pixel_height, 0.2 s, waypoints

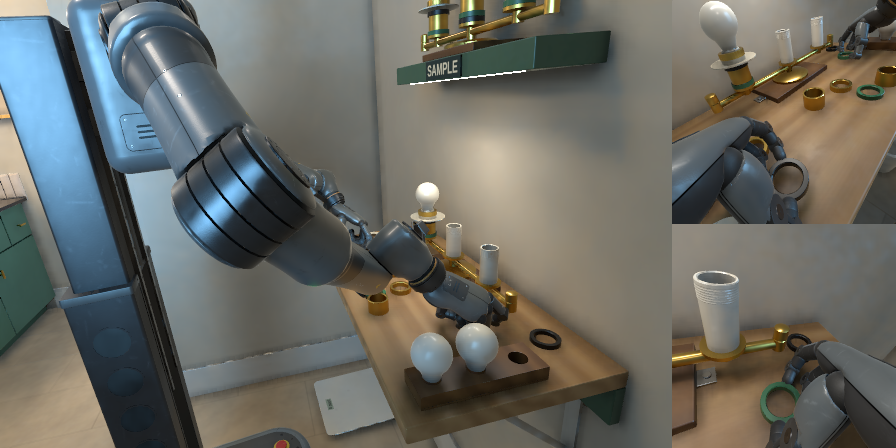R 208 415 586, 17 92 36, 85 5 -53, 26, tips 18 17 108, 27 75 109, 6 44 71, -13 40 62. L 5 410 952, -14 91 -38, -97 -4 26, 26, tips 17 -17 108, 26 -74 109, 6 -44 71, -13 -40 63. Base. Camera 421, -3 33 94, 100 9 0

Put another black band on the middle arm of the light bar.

R468316020500500500485t501503500i500496499m500500498r500500498 L355243038499483499485t501497500i500503499m500500497r500500497 B500500500
